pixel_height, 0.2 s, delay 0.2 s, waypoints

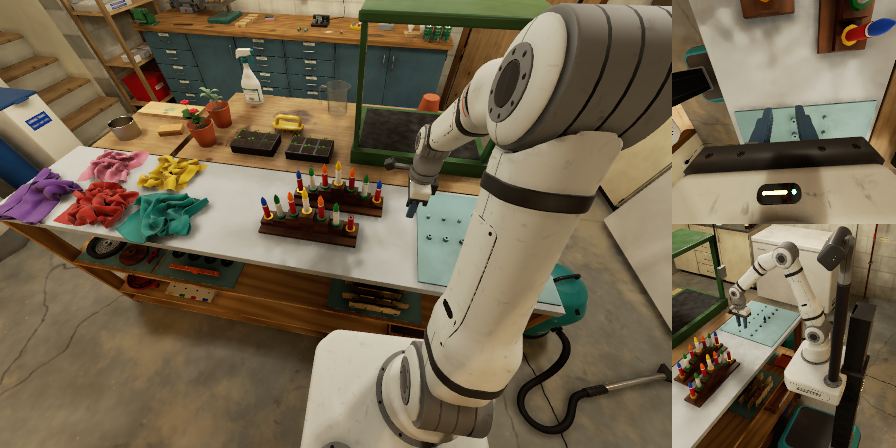R 219 548 490, -1 100 0, 19 0 98, 32. Base. Camera 707, 0 79 62, 100 0 0

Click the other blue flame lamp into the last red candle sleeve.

R442215139500499500500 B501500500
